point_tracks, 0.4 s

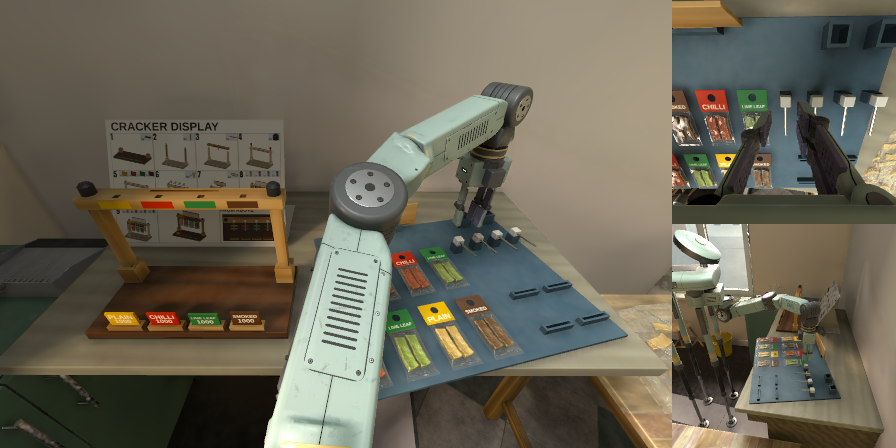R 302 -17 662, 0 81 58, 98 -12 17, 32. Base. Head -20 36. Camera 493, 0 -81 -59
0: (481.6, 167.6, 0.592)
1: (455.7, 217.0, 0.658)
2: (475.9, 214.4, 0.667)
base: (0.000, 0.000, 0.000)
head: (-0.349, 0.628)

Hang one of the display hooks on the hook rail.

0: (477.7, 178.9, 0.611)
1: (452.9, 225.6, 0.677)
2: (472.5, 222.7, 0.686)
head: (-0.352, 0.628)
